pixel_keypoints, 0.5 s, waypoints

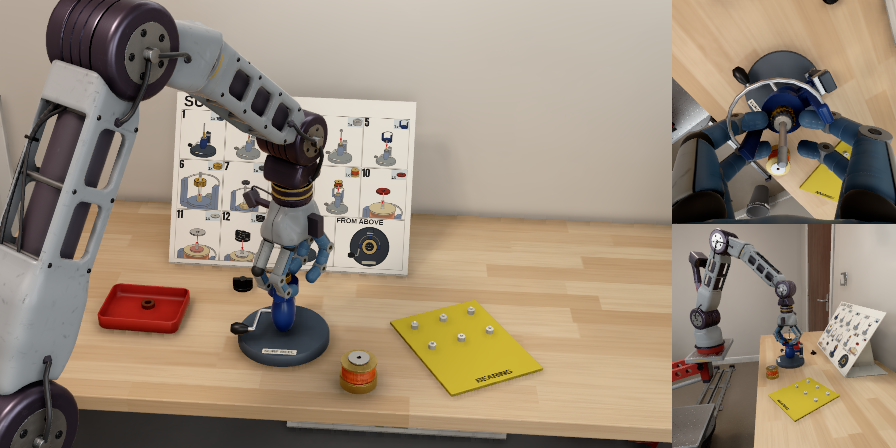R -66 92 1527, -2 86 50, 59 -39 70, 30, tips 18 -23 131, 18 23 131, -18 22 131, -18 -22 131. Camera 952, 1 -87 -50

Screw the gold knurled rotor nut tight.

R456476512464588512449567511t500500500i500500500m500500499r500500500
